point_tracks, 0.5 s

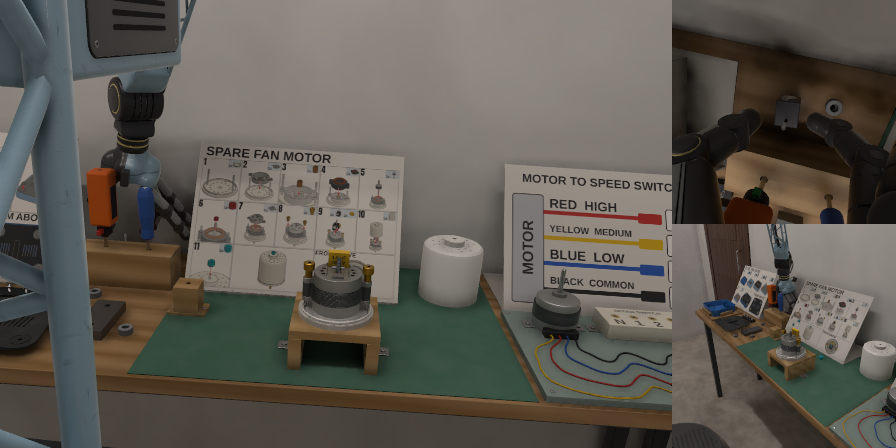R -441 0 1227, -23 85 47, 97 15 19, 47, tips 0 -36 176, 30 124 158, 0 34 178, -30 124 157. Base. Camera 1285, 6 -95 -32
0: (129.9, 172.0, 1.171)
1: (109.9, 220.3, 1.221)
2: (142.9, 225.2, 1.234)
3: (0.000, -0.036, 0.176)
4: (0.030, 0.124, 0.158)
5: (0.000, 0.034, 0.178)
6: (-0.030, 0.124, 0.157)
base: (0.000, 0.000, 0.000)

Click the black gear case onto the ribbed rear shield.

0: (130.2, 173.8, 1.172)
1: (110.1, 222.0, 1.222)
2: (143.3, 226.9, 1.235)
4: (0.030, 0.125, 0.157)
5: (0.000, 0.035, 0.178)
